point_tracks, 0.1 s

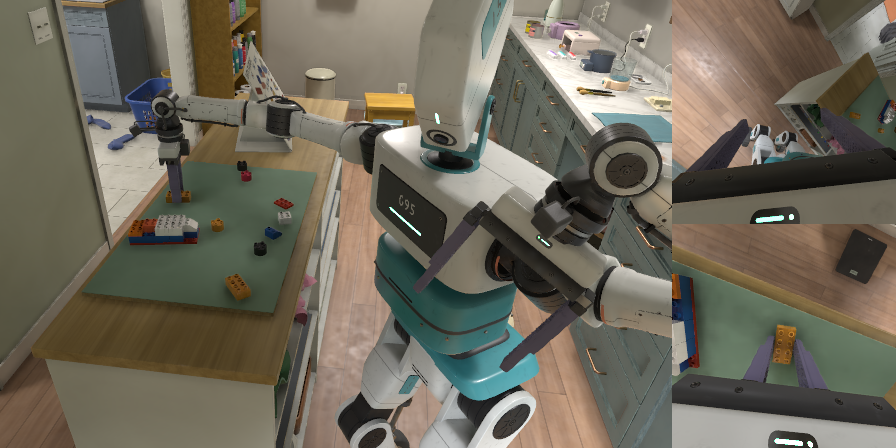R -439 -83 1478, -4 85 53, -11 -53 84, 35. L 162 119 663, -47 71 53, -72 -65 24, 128. Base. Camera 770, 4 -84 -53
0: (171.7, 153.4, 1.415)
1: (175.5, 197.9, 1.455)
2: (178.3, 188.3, 1.501)
10: (528.7, 253.5, 0.600)
11: (420.4, 278.6, 0.681)
12: (512.8, 361.5, 0.645)
base: (0.000, 0.000, 0.000)

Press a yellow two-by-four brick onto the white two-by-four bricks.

0: (171.8, 153.4, 1.414)
1: (176.0, 196.5, 1.462)
2: (178.0, 189.5, 1.495)
